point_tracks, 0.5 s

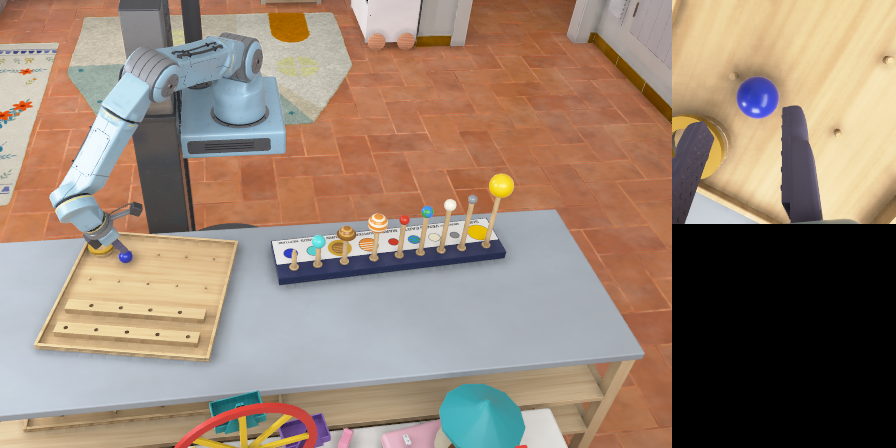R -517 57 1623, 29 54 79, 60 54 -59, 47. Camera 1199, 5 -76 -65
0: (92.1, 219.6, 1.528)
1: (115.0, 239.0, 1.642)
2: (126.4, 254.6, 1.603)

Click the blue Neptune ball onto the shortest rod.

0: (98.7, 227.4, 1.553)
1: (120.7, 245.9, 1.668)
2: (132.2, 261.4, 1.629)
